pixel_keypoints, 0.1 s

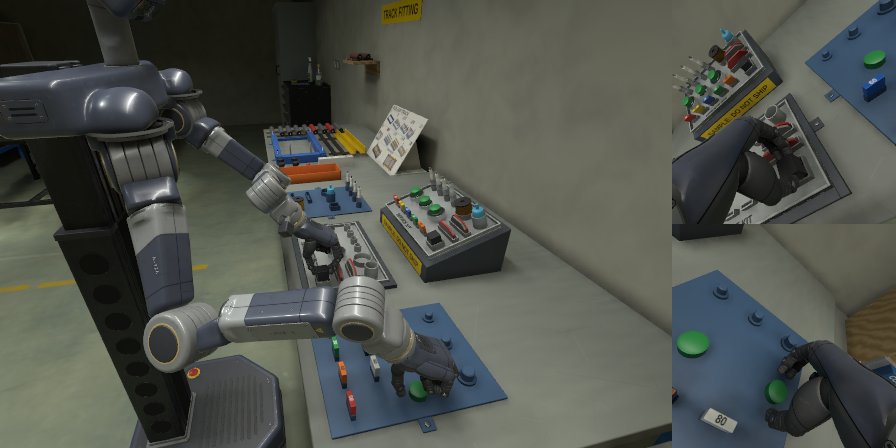R 142 276 589, 1 88 47, 98 -11 18, 48, tips 15 15 124, 24 78 125, 6 79 126, -10 40 66, -22 39 60. L -33 110 851, 1 88 47, -98 12 -19, 23, tips 16 -27 124, 24 -65 125, 7 -65 125, -10 -43 55, -22 -42 51. Base. Camera 544, -1 -88 -47

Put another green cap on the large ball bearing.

R589667504561748503601735505t500500500i500500500m500500500l500500499 L484505504480570505491567502t501483495i499508498m499508497r500500500l500500500
